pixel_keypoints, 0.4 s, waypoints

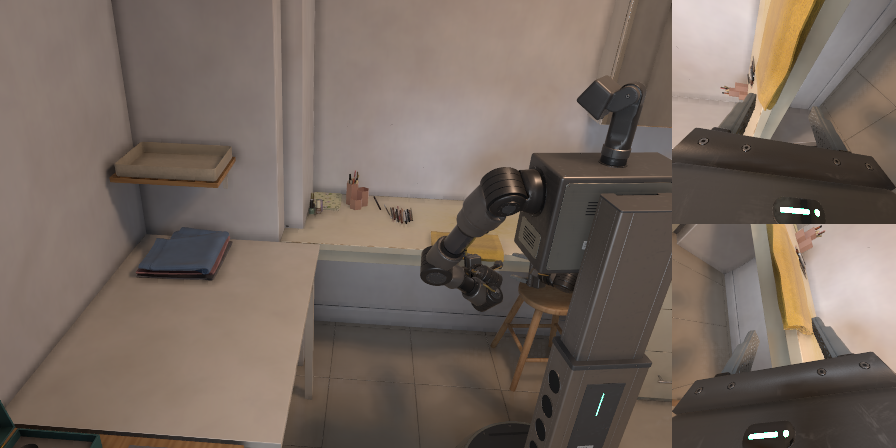R 676 158 2027, -60 -18 78, 4 -98 -19, 74. L 474 152 2023, -19 -16 97, 10 98 18, 74. Base. Camera 1062, 3 -89 -46

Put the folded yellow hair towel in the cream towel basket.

R686567532660566533663533526 L628566540612563537615531530 B500500500
